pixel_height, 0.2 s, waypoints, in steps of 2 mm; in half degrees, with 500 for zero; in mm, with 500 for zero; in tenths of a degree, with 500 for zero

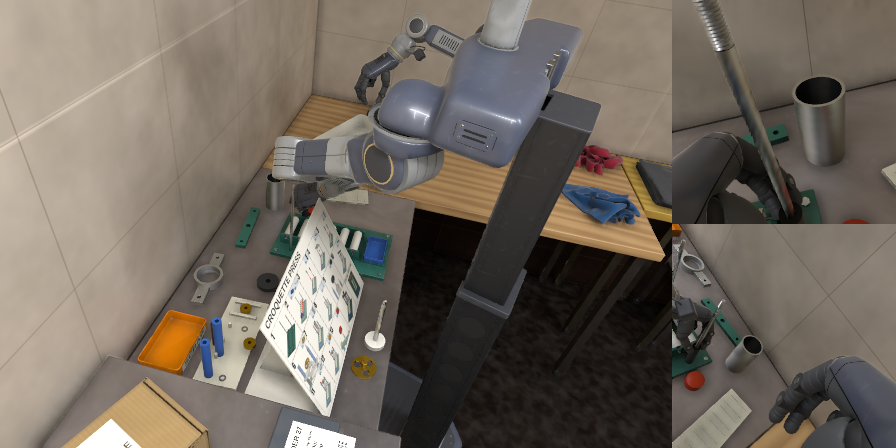R 170 586 1330, 0 100 0, -97 0 -23, 27, tips 15 26 124, 24 68 126, 6 68 125, -10 40 66, -22 39 60. L -4 865 1142, 1 91 41, 100 1 -5, 11, tips 15 -33 124, 24 -60 125, 5 -59 125, -10 -43 56, -22 -42 51. Base. Camera 1744, 7 63 77, 99 -10 0

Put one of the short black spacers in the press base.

R371098579t500500500i500500500m500500500r500500500l500500500 L305203439500500500489t502485495i499508498m501508496r499500500l500500500 B500500500
